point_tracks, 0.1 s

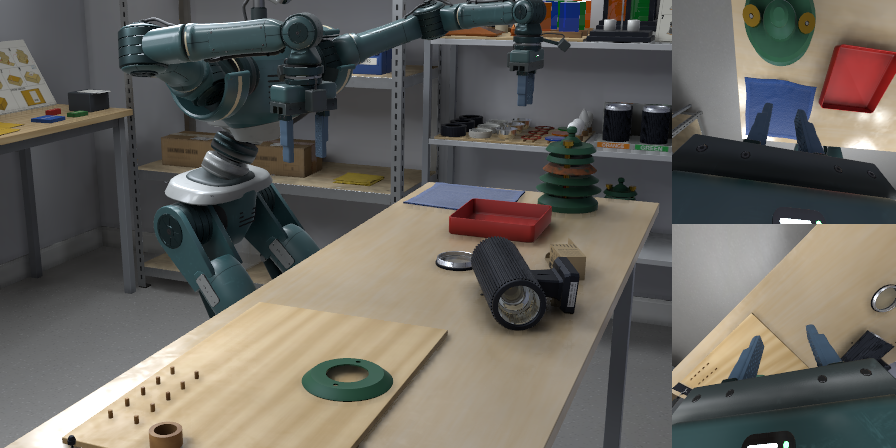R -55 -125 1604, 1 96 26, 78 -17 60, 60. L 456 -298 2203, 0 97 26, -51 22 -83, 32. Base. Camera 1311, -1 -96 -27
0: (302.6, 83.0, 1.572)
1: (285.3, 154.7, 1.580)
2: (322.0, 149.0, 1.628)
10: (526.7, 48.6, 2.172)
11: (520.5, 100.4, 2.182)
12: (527.9, 98.0, 2.225)
base: (0.000, 0.000, 0.000)

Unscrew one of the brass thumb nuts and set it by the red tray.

0: (302.8, 83.2, 1.572)
1: (285.4, 154.8, 1.579)
2: (322.2, 149.1, 1.628)
10: (526.7, 48.6, 2.172)
11: (520.5, 100.4, 2.181)
12: (527.9, 98.0, 2.225)
base: (0.003, 0.030, -0.057)
